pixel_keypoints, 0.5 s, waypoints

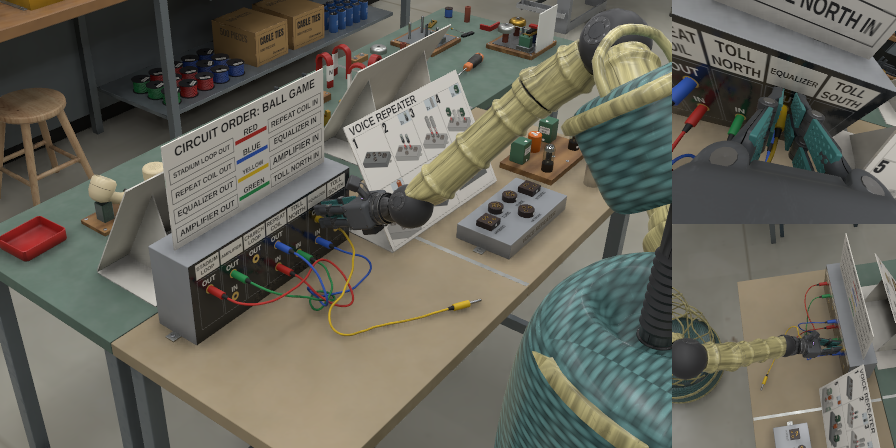R -17 -22 1865, -70 5 71, 62 -44 65, 13. Camera 1139, 0 -84 -55

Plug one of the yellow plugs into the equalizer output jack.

R533477499481493493502473505
